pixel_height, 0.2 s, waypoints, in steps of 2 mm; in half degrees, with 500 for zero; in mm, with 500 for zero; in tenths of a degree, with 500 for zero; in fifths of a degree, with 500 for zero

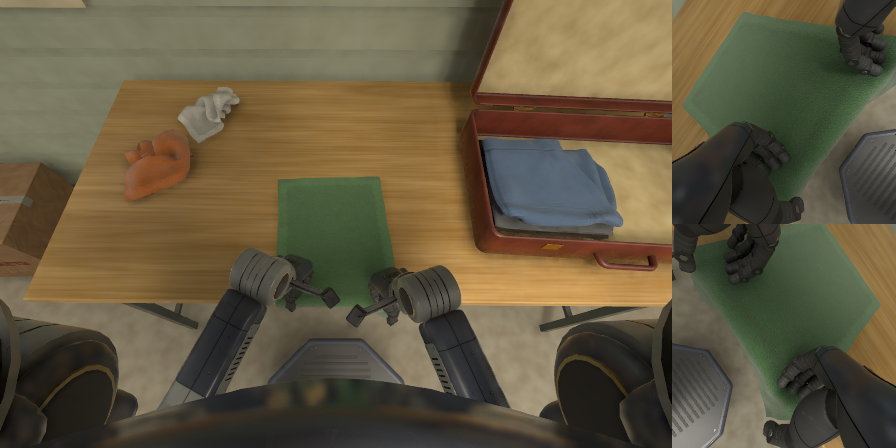R 103 670 141, 12 94 -32, -32 35 88, 40, tips 16 19 125, 21 74 125, 4 74 125, -13 75 122, -28 77 110. L -82 670 169, -11 94 -32, -31 -34 -89, 40, tips 15 -19 124, 21 -75 125, 4 -74 125, -13 -75 122, -27 -77 109. Base. Head 0 63. Camera 1497, 0 89 45, 100 0 0

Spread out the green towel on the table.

R385314413500500500499t500500500i500499500m500500500r500500500l500500500 L296301413500500500499t500500500i500500500m500500500r500500500l500500500 B500500500
